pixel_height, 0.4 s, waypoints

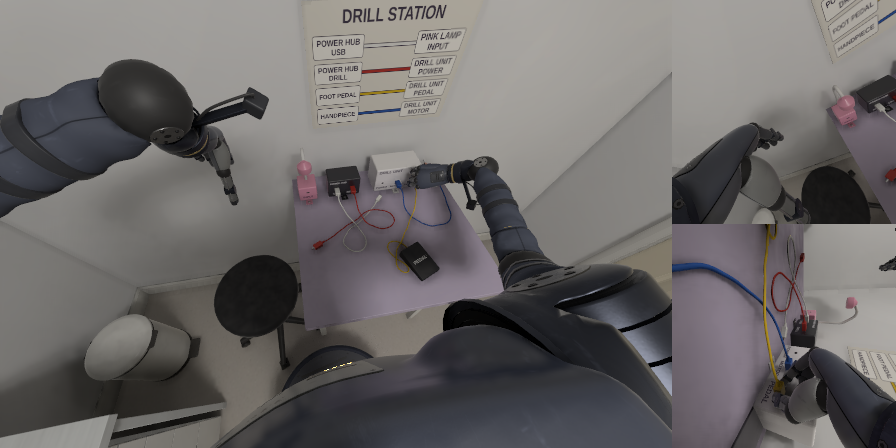R 281 568 595, -17 68 71, -97 2 -25, 1, tips 18 37 123, 16 62 125, 7 45 63, -10 43 56, -22 41 51. L -210 308 332, 0 100 0, 36 0 -93, 96, tips 15 12 123, 21 -106 124, 4 -106 125, -13 -107 122, -28 -104 102. Camera 614, 0 81 58, 100 0 0

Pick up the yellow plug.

R413181044500504503499t502535481i508462479m500500500r500500500l500500500 L229176305500500500500
